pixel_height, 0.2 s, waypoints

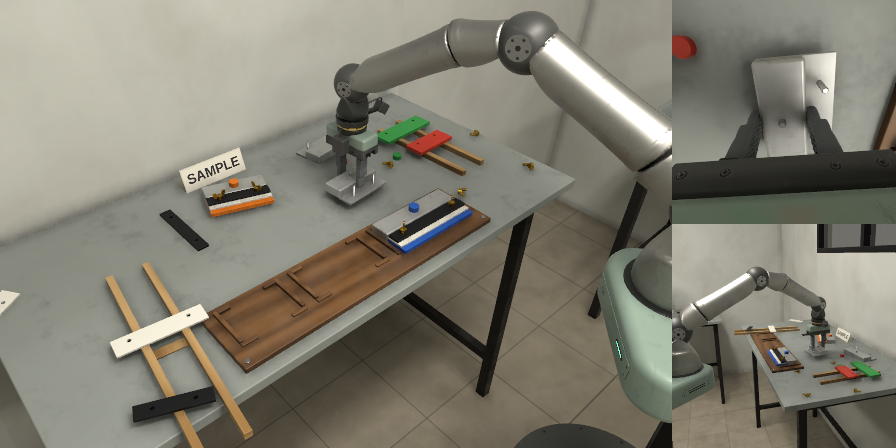R 33 726 1121, 0 100 0, 72 0 -70, 46. Camera 768, 0 61 79, 100 0 0

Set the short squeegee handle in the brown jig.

R342180056500501500490
